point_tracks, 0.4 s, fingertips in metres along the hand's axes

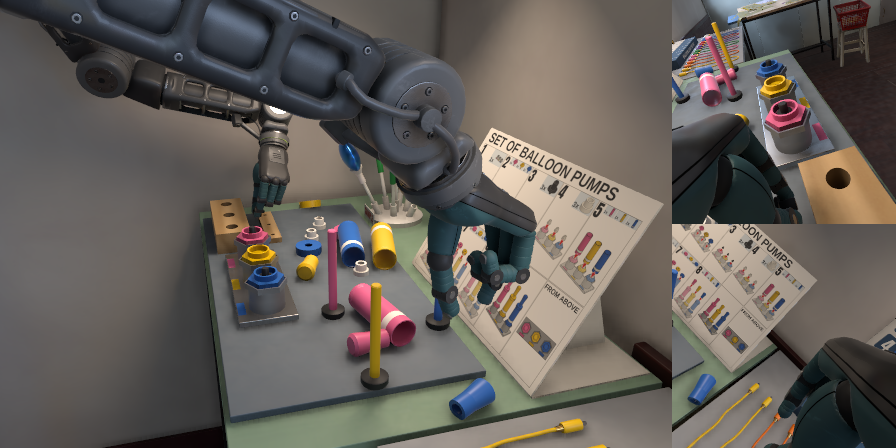R 122 67 540, 0 92 39, 85 -20 48, 14, tips 15 26 124, 15 68 125, 7 43 74, -10 40 66. L -166 -29 1237, -30 92 26, -34 -36 87, 1, tips 15 -35 124, 16 -57 126, 6 -44 67, -10 -41 59. Base. Camera 1285, -1 -92 -38
0: (481.0, 171.8, 0.493)
1: (454.1, 301.3, 0.532)
2: (482.1, 291.5, 0.548)
3 thumb: (0.015, 0.026, 0.124)
4 index: (0.015, 0.068, 0.125)
5 middle: (0.007, 0.043, 0.074)
6 ring: (-0.010, 0.040, 0.066)
10: (271.3, 155.1, 1.205)
11: (255.0, 207.6, 1.246)
12: (257.2, 210.9, 1.228)
13 thumb: (0.015, -0.035, 0.124)
14 index: (0.016, -0.057, 0.126)
15 middle: (0.006, -0.044, 0.067)
16 ring: (-0.010, -0.041, 0.059)
base: (0.000, 0.000, 0.000)

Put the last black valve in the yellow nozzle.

0: (480.4, 171.6, 0.493)
1: (453.5, 301.2, 0.532)
2: (481.5, 291.3, 0.548)
10: (267.6, 145.1, 1.226)
11: (247.1, 198.8, 1.236)
12: (253.3, 201.0, 1.223)
13 thumb: (0.016, -0.042, 0.122)
14 index: (0.017, -0.051, 0.124)
15 middle: (0.006, -0.044, 0.066)
16 ring: (-0.010, -0.042, 0.058)
